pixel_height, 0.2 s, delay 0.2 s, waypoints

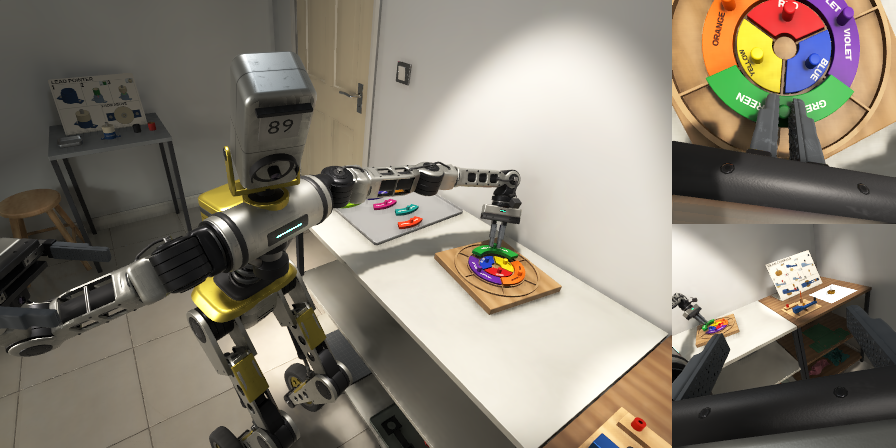R -321 335 356, 100 7 1, 2 -3 -100, 110. L 533 713 978, -14 85 -50, -97 0 26, 11. Base. Camera 786, 1 55 83, 100 -3 0

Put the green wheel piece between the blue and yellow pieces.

R075282451 L493245063500500500489 B500500500
